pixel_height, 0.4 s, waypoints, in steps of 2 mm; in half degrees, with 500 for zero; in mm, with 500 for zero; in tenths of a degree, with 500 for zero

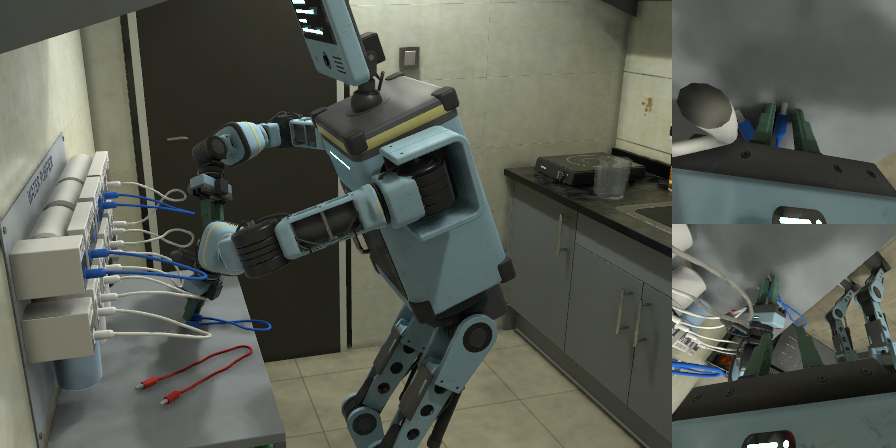R -323 550 1675, 9 79 -61, 53 48 70, 34. L -367 735 1546, -39 90 18, 42 0 91, 25. Base. Camera 1532, 0 31 95, 100 1 0

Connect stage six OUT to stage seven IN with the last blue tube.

R212224491 L196313397500499500500 B500500500
